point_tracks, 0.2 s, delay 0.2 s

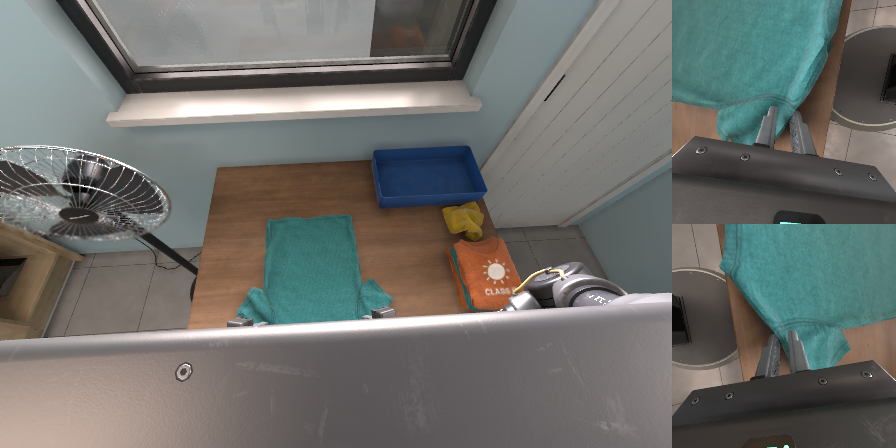R 92 286 788, -40 11 91, -14 -99 6, 14. L -210 305 778, 35 6 93, -1 100 -6, 19. Base. Camera 855, 0 -48 -88
0: (390.5, 332.1, 0.678)
1: (367.4, 327.3, 0.787)
2: (365.6, 315.5, 0.789)
10: (232.2, 344.3, 0.666)
11: (261.6, 336.1, 0.776)
12: (261.9, 322.3, 0.779)
base: (0.000, 0.000, 0.000)

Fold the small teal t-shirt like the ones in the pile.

0: (391.0, 333.2, 0.676)
1: (367.9, 329.4, 0.784)
2: (365.8, 315.4, 0.787)
10: (231.5, 345.1, 0.664)
11: (261.1, 336.9, 0.775)
12: (261.4, 322.8, 0.777)
